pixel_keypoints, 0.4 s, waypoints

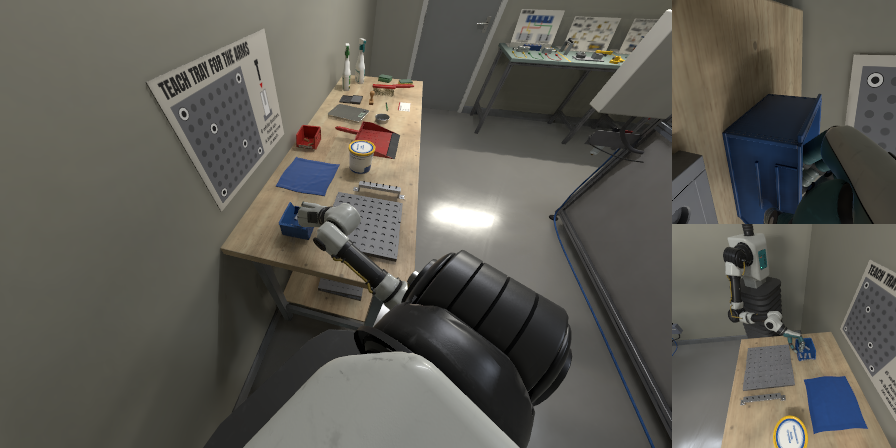R -82 -25 792, 0 -15 99, -100 1 0, 9, tips 15 34 124, 21 60 125, 4 56 125, -12 58 122, -27 58 110. Base. Head -43 50. Camera 1542, 0 -64 -77

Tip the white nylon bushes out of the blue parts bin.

R472495500479488500473488500t499506500i500493500m500494500r500493500l500495500 B500500500
